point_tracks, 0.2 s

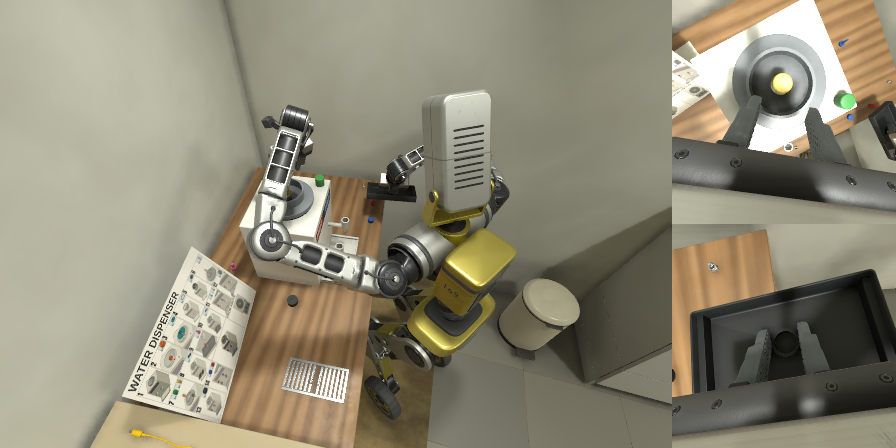R 230 -140 1350, 6 26 96, 99 8 -8, 30. L -139 -156 944, -21 41 89, 77 -49 41, 50. Base. Camera 1066, -1 -65 -76
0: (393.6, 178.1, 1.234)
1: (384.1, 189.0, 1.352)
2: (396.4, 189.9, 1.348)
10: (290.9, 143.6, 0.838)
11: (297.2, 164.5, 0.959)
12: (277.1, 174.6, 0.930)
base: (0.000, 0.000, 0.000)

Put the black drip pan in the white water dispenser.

0: (392.9, 190.7, 1.211)
1: (383.8, 200.4, 1.327)
2: (388.9, 200.0, 1.328)
10: (291.0, 143.6, 0.838)
11: (297.2, 164.5, 0.958)
12: (277.1, 174.6, 0.930)
